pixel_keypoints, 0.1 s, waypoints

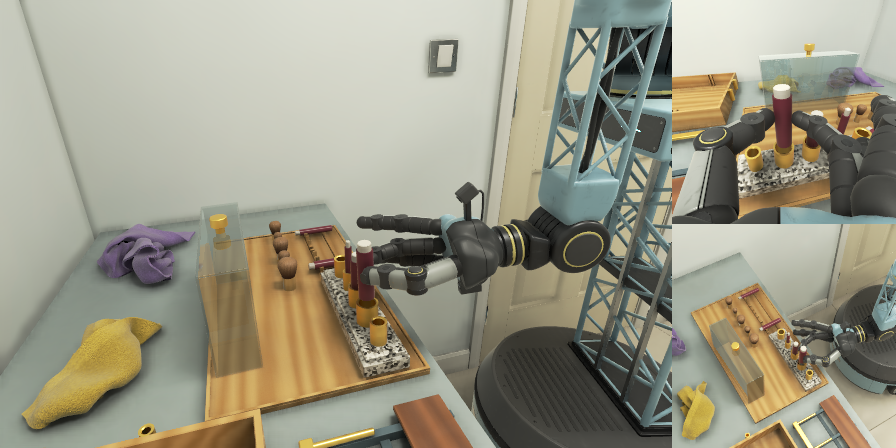R 56 62 569, -99 16 1, -5 -33 94, 20, tips 0 -24 176, 30 110 168, 0 19 178, -30 111 167. Base. Camera 417, -4 -92 -40

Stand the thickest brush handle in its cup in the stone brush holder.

R619545502538572514537560490t500503499i500500500m500495498r500500500 B500500500
